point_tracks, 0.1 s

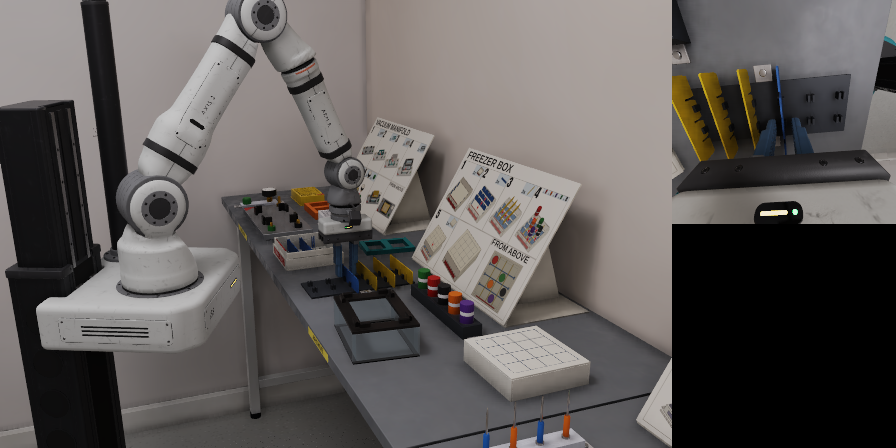R 22 103 1513, 2 96 28, -95 10 -29, 22. Base. Camera 1410, -3 -96 -28
0: (344.1, 217.3, 1.479)
1: (353.7, 267.9, 1.519)
2: (335.9, 270.1, 1.507)
base: (0.000, 0.000, 0.000)

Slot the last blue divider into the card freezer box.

0: (344.0, 217.1, 1.479)
1: (349.0, 268.3, 1.516)
2: (340.6, 269.4, 1.510)
